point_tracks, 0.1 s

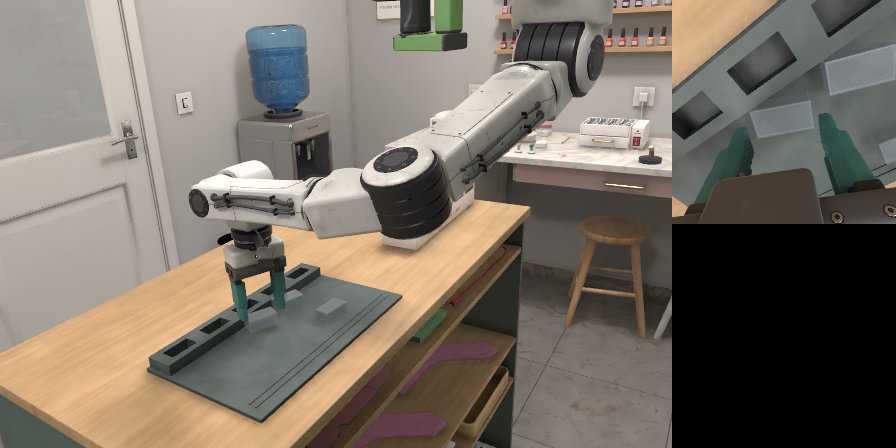R -134 147 1007, 7 94 35, 85 -23 47, 61. Base. Camera 531, -6 -94 -35
0: (252.4, 243.2, 0.965)
1: (238.9, 312.2, 0.988)
2: (280.5, 298.6, 1.025)
base: (0.000, 0.000, 0.000)

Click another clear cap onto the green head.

0: (253.6, 251.7, 0.972)
1: (240.3, 320.2, 0.994)
2: (281.4, 306.2, 1.032)
